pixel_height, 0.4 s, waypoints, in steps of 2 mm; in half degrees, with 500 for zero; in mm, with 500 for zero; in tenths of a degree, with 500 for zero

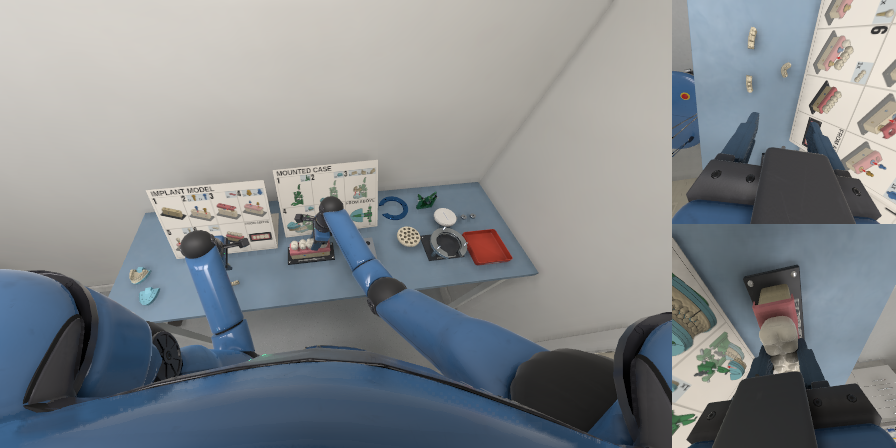R -85 774 434, -31 95 -4, 12 0 -99, 36. L -375 704 340, -14 94 31, -11 -33 94, 69. Base. Camera 1717, 0 83 56, 100 0 0

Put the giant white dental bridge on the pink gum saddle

R314242472500500500519 L226256507 B500500500
